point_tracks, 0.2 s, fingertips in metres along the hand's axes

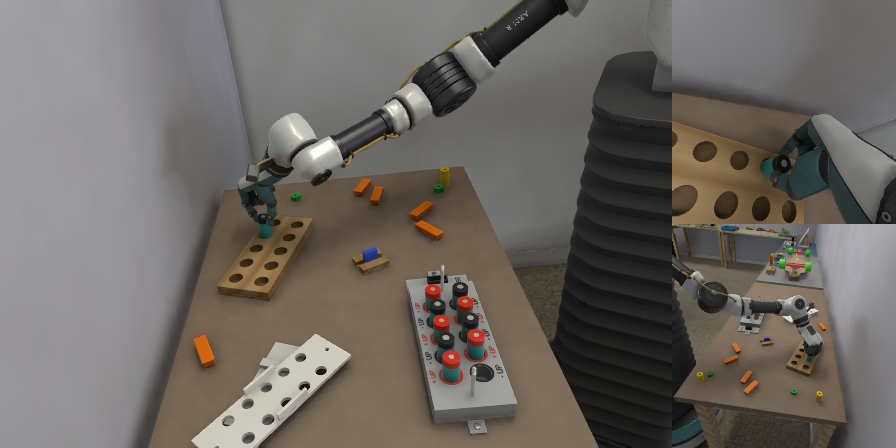R -156 -13 1142, 10 83 55, -84 -22 49, 11, tips 15 28 124, 15 63 125, 7 45 63, -10 42 56, -22 41 51. Base. Camera 667, -10 -83 -55
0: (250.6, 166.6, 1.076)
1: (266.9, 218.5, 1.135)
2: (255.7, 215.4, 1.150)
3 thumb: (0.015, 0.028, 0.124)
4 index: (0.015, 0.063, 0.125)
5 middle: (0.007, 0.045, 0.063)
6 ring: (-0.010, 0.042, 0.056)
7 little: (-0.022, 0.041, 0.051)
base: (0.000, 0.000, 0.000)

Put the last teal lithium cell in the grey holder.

0: (250.4, 165.2, 1.075)
1: (264.8, 216.7, 1.136)
2: (257.5, 214.6, 1.146)
3 thumb: (0.016, 0.043, 0.120)
4 index: (0.018, 0.049, 0.121)
